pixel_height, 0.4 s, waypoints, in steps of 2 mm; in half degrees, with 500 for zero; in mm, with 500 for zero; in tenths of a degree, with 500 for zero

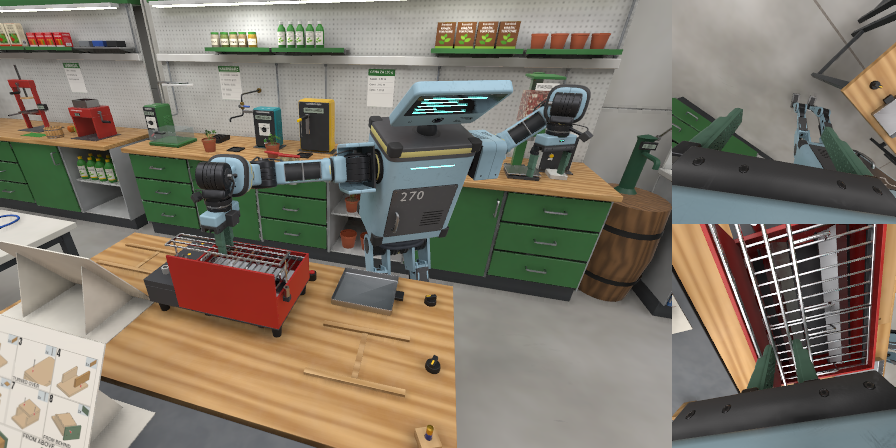R -304 494 810, 0 100 0, 28 0 96, 25. L 687 357 1066, 0 100 0, -97 0 -24, 110. Base. Camera 1615, 0 46 89, 100 0 0

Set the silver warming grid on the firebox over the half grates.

R225249557500500500475 L545171629 B500500500
